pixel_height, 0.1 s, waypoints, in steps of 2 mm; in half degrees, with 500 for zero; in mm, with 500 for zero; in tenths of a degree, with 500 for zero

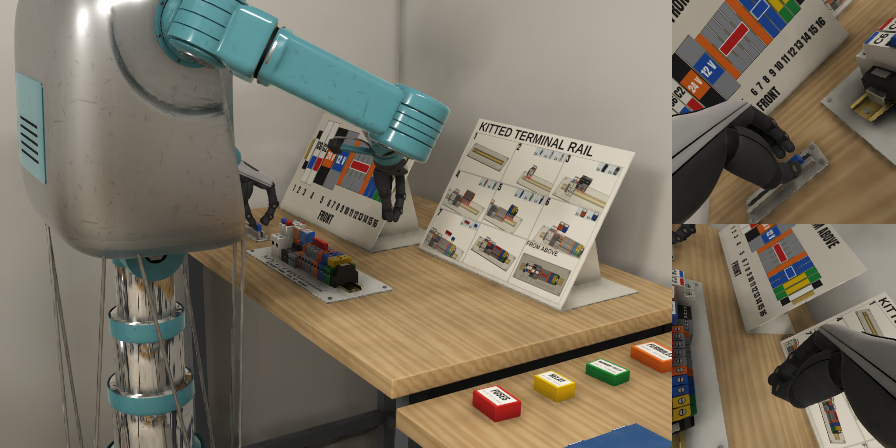R 98 455 1671, 0 100 0, 34 0 94, 0, tips 12 41 123, 22 47 125, 3 50 126. L -172 542 1940, 0 100 0, -88 0 -48, 14, tips 16 -35 123, 21 -62 125, 4 -65 125. Base. Camera 1402, 0 27 96, 100 0 0

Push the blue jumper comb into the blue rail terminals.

R388213474500501500500t501502499i500502500m500499500 L257223426500500500496t499500501i500503501m500504500 B500500500
